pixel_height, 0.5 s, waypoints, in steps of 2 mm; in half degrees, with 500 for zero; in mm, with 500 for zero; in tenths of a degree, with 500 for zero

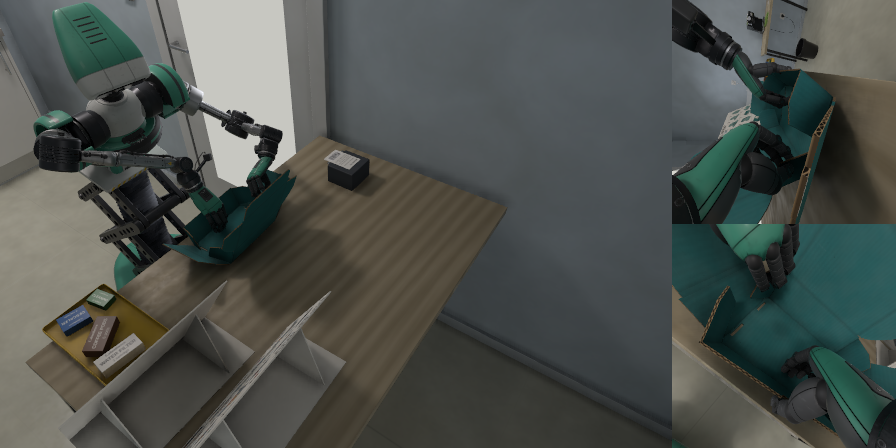R -429 1085 1181, -17 98 10, 85 20 -49, 41, tips 17 31 124, 20 87 127, 4 86 125, -12 92 121, -28 94 108. L -252 1044 1233, 36 78 -52, 76 8 64, 0, tips 17 -43 122, 24 -55 125, 5 -54 124, -12 -53 121, -28 -54 109. Base. Camera 1931, -1 69 73, 100 1 0

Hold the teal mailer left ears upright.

R213221418501500504513t498483500i501492498m500493500r500488500l500491502 L260200437482481470500t500475487i496518491m500506497r500503499l500500500 B500500500
